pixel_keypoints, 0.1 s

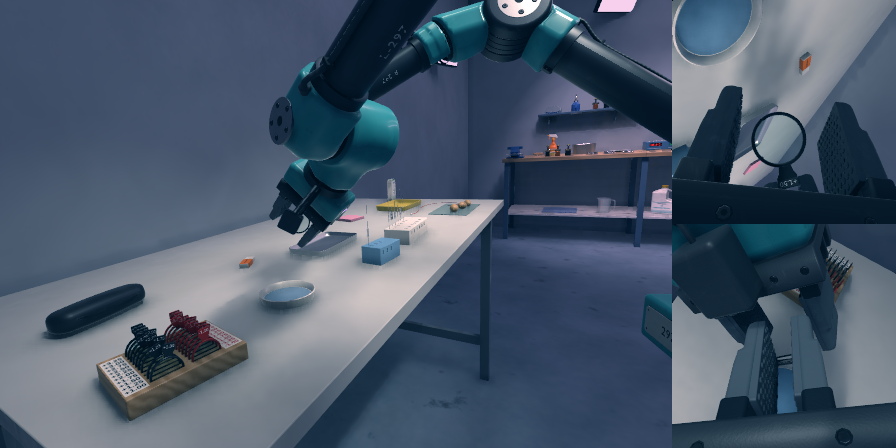R -41 -48 597, -32 60 -73, -90 -42 5, 13. L -65 -2 573, -49 58 65, -72 -69 8, 52. Camera 253, -7 -98 -20

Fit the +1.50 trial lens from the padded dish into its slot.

R496404496478461496462450497 L499406448444463454477511454
